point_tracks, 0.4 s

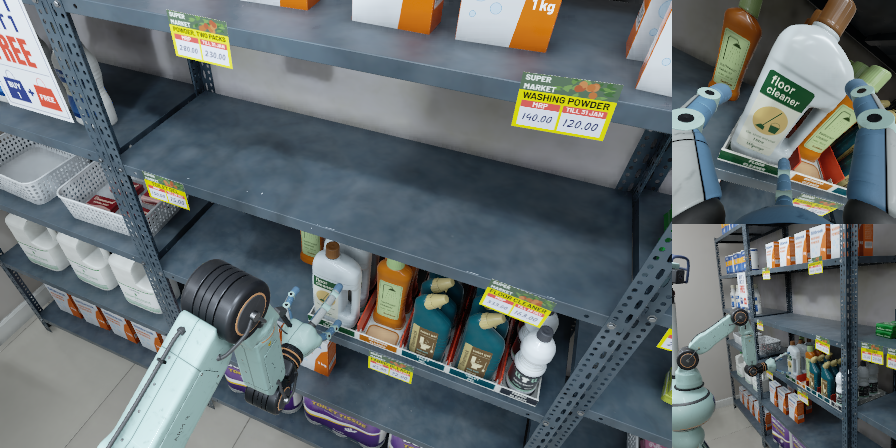R -33 185 1155, 42 -63 66, 91 30 -30, 139, tips 0 -71 146, 70 40 147, -70 40 147. Base. Camera 1071, 0 -72 -69
0: (297.5, 340.2, 1.077)
1: (291.9, 289.5, 1.179)
2: (351.7, 312.3, 1.132)
3: (0.000, -0.071, 0.146)
4: (0.070, 0.040, 0.147)
5: (-0.070, 0.040, 0.147)
base: (0.000, 0.000, 0.000)

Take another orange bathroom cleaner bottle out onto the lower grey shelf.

0: (336.9, 357.4, 1.046)
1: (327.7, 303.8, 1.149)
2: (390.7, 328.0, 1.101)
3: (0.000, -0.072, 0.146)
